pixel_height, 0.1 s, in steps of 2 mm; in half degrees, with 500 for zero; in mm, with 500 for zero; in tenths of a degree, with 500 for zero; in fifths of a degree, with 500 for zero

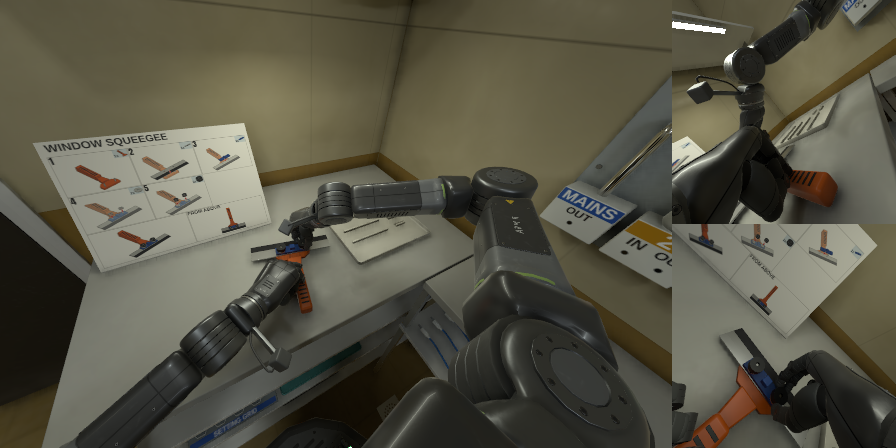R -56 465 431, 1 100 0, -62 0 78, 20, tips 15 29 125, 24 64 126, 7 64 126, -10 40 66, -21 39 60. L -48 468 306, 29 78 55, -37 62 -69, 0, tips 21 -44 80, 17 -49 125, 6 -44 74, -10 -40 66, -22 -39 60. Base. Head -39 36. Camera 1300, 5 67 74, 100 -8 0

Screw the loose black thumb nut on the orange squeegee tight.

R302241417500500500483t504532485i497486493m499487492r500500497l500500498 L299284407497499501500t501501500i504518492m500500501r500500500l500500500 B500500500
